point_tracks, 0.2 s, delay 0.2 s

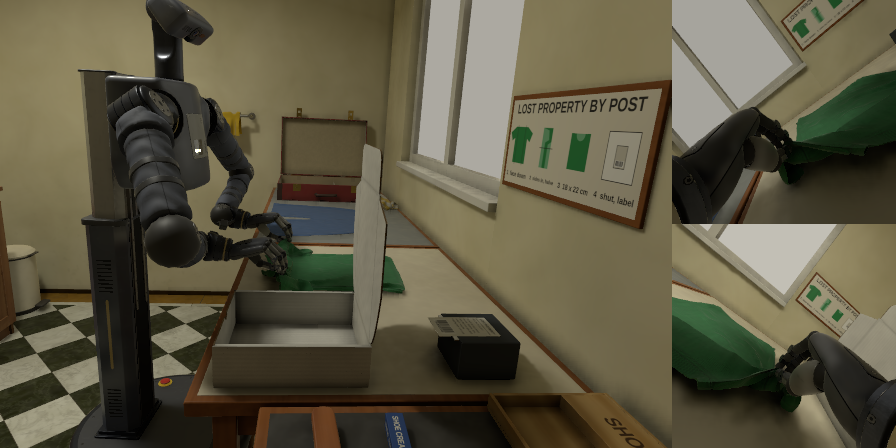R -147 118 1146, 64 72 28, 75 -66 -4, 0, tips 17 46 122, 21 59 126, 4 53 124, -12 49 122, -27 51 109. L -164 53 1411, 65 74 16, -76 63 16, 0, tips 16 -47 121, 22 -59 126, 4 -56 124, -12 -51 121, -28 -53 110. Base. Camera 442, 5 -97 -23
0: (247.1, 235.6, 1.113)
1: (276.0, 270.4, 1.146)
2: (281.7, 265.5, 1.145)
3: (0.017, 0.046, 0.122)
4: (0.021, 0.059, 0.126)
5: (0.004, 0.053, 0.124)
6: (-0.012, 0.049, 0.122)
7: (-0.027, 0.051, 0.109)
10: (259.2, 211.9, 1.392)
11: (282.1, 241.5, 1.413)
12: (286.7, 237.6, 1.409)
13: (0.016, -0.047, 0.121)
14: (0.022, -0.059, 0.126)
15: (0.004, -0.056, 0.124)
16: (-0.012, -0.051, 0.121)
17: (-0.028, -0.053, 0.110)
base: (0.000, 0.000, 0.000)

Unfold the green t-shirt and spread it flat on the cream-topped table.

0: (246.9, 240.4, 1.114)
1: (272.4, 277.4, 1.148)
2: (278.5, 273.0, 1.148)
3: (0.018, 0.066, 0.112)
4: (0.020, 0.039, 0.118)
5: (0.005, 0.047, 0.121)
6: (-0.012, 0.050, 0.122)
10: (259.2, 215.8, 1.395)
11: (279.4, 246.9, 1.418)
12: (284.3, 243.5, 1.415)
13: (0.018, -0.064, 0.112)
14: (0.020, -0.042, 0.119)
15: (0.005, -0.050, 0.122)
